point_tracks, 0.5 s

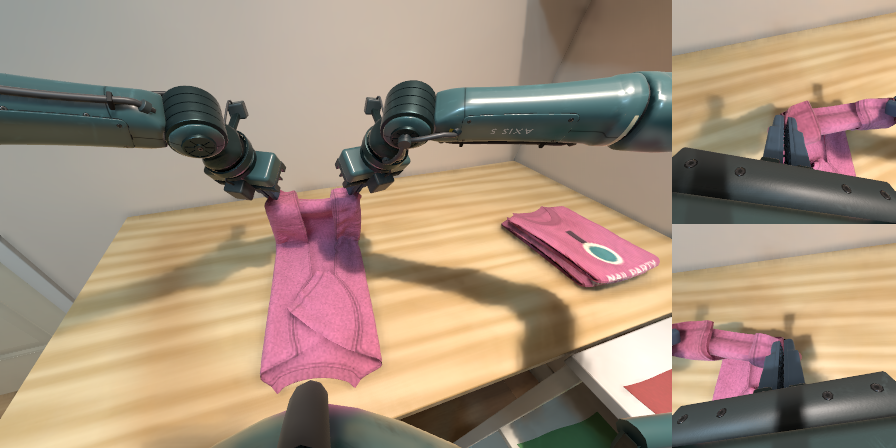R 37 -74 492, -25 28 93, 91 -27 33, 3. L -128 -62 479, 17 26 95, 96 15 -21, 4. Base. Camera 1203, 0 -78 -63
0: (377.5, 154.6, 0.381)
1: (348.0, 188.0, 0.489)
2: (358.1, 185.5, 0.496)
10: (236.6, 161.2, 0.365)
11: (275.8, 192.3, 0.476)
12: (264.9, 190.8, 0.482)
base: (0.000, 0.000, 0.000)

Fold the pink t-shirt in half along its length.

0: (377.8, 154.9, 0.378)
1: (348.8, 187.8, 0.487)
2: (357.5, 185.6, 0.493)
10: (236.1, 161.0, 0.362)
11: (274.9, 192.0, 0.474)
12: (265.4, 190.7, 0.479)
base: (-0.078, 0.000, -0.001)
